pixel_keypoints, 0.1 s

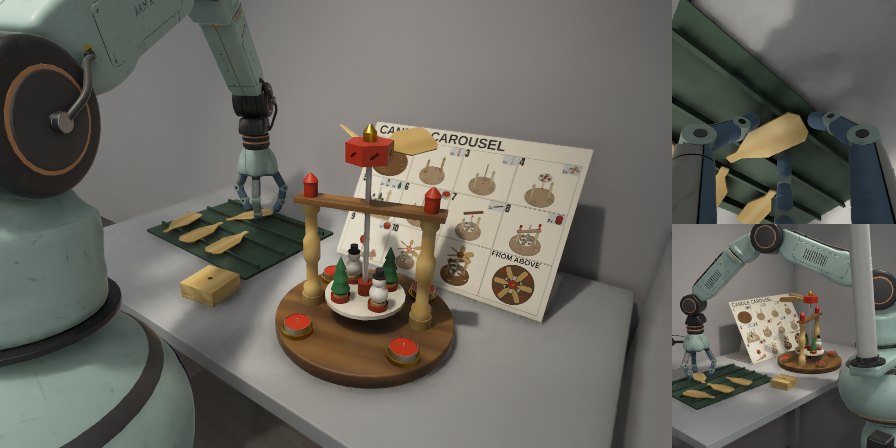R -178 -35 1002, -1 91 40, 88 20 -43, 62, tips 0 -39 146, 34 19 147, -34 20 147. Base. Camera 399, 1 -92 -40

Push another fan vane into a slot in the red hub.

R421408503i500500500m499501500 B500500500
